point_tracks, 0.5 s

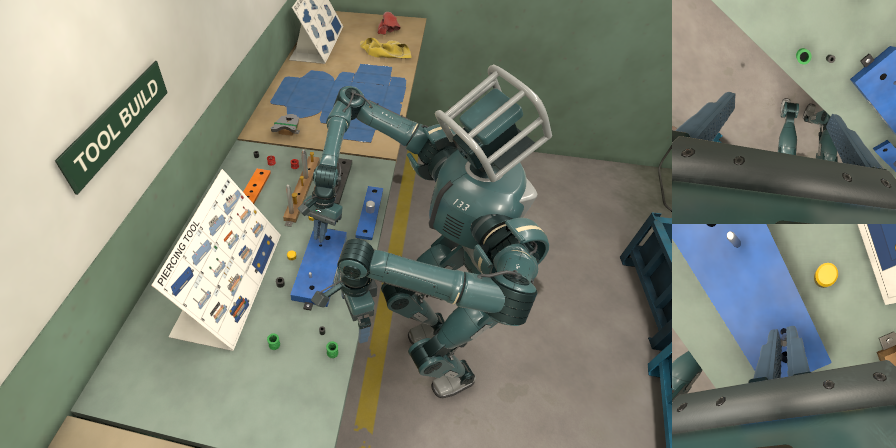R -51 38 1387, -11 82 56, -88 -33 32, 9. L 42 207 1023, 2 67 74, -30 -70 65, 110. Base. Camera 1122, -2 -67 -74
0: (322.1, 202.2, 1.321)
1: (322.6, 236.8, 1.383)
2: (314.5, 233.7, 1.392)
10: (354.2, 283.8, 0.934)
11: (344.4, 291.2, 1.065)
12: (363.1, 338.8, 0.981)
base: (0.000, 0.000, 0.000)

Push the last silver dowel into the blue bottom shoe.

0: (322.1, 204.1, 1.324)
1: (321.5, 238.1, 1.387)
2: (315.9, 235.9, 1.394)
10: (354.2, 283.8, 0.934)
11: (344.5, 291.2, 1.065)
12: (363.1, 338.8, 0.981)
